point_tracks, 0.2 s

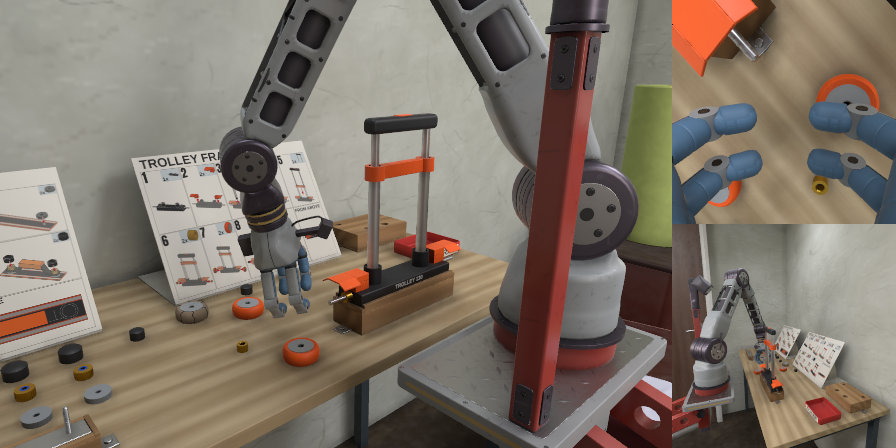R -65 124 822, 22 85 48, -1 49 -87, 32, tips 18 -24 131, 18 24 130, -18 24 131, -18 -24 131. Base. Camera 426, 0 -96 -28
0: (273.6, 237.8, 0.764)
1: (295.9, 290.3, 0.845)
2: (293.3, 310.6, 0.799)
3: (0.018, -0.024, 0.131)
4: (0.018, 0.024, 0.130)
5: (-0.018, 0.024, 0.131)
6: (-0.018, -0.024, 0.131)
base: (0.000, 0.000, 0.000)

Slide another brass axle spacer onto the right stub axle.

0: (272.8, 235.0, 0.763)
1: (291.9, 290.5, 0.840)
2: (281.6, 310.3, 0.796)
6: (-0.018, -0.023, 0.131)
